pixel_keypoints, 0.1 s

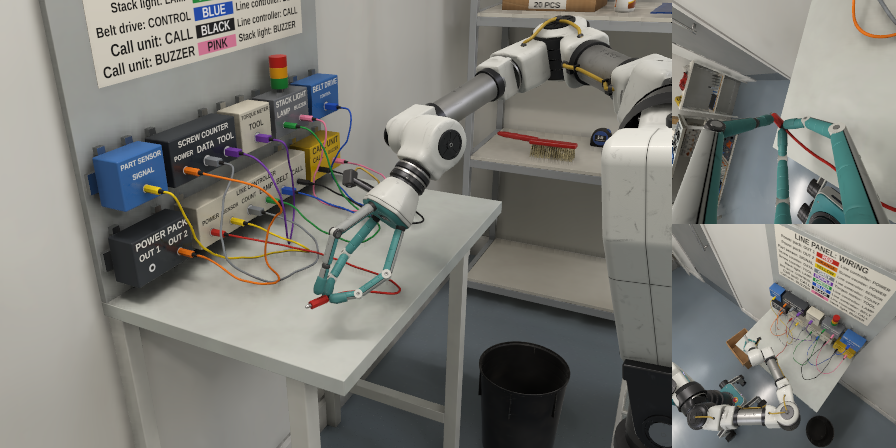R -9 107 1005, -56 81 -15, 54 50 68, 13, tips 0 -25 200, 7 1 197, -7 1 197. Base. Camera 584, -4 -91 -41

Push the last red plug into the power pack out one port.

R532501487475585505487599499t500500500i488499496m512499496 B500500500
